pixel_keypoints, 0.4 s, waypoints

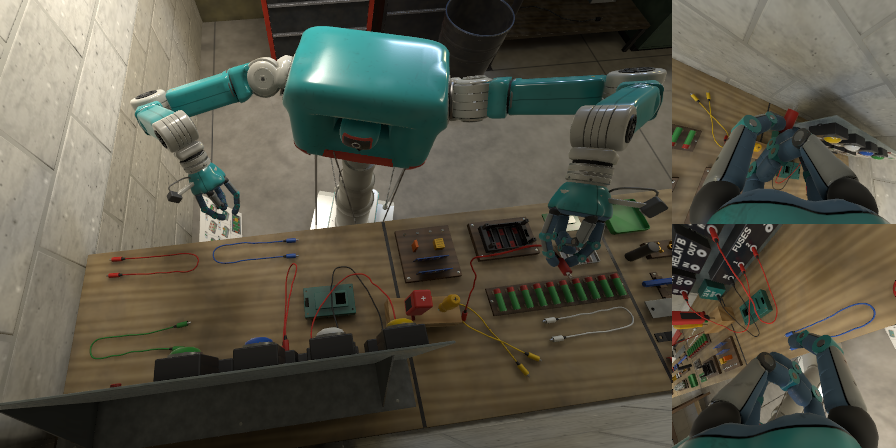R -262 -27 836, 35 78 52, -22 -47 86, 0, tips 0 22 80, 15 0 123, 0 -8 98, -15 0 123. L 377 59 569, -16 97 17, -9 16 -98, 0, tips 0 -22 80, 7 0 121, 0 8 98, -15 0 124. Base. Camera 1860, 1 -42 -91

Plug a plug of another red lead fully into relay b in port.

R365418500t500501505i500500500m500490490r501500500 L775410390756533378748530382t500498505i485500490m500509489r516500492 B500500500
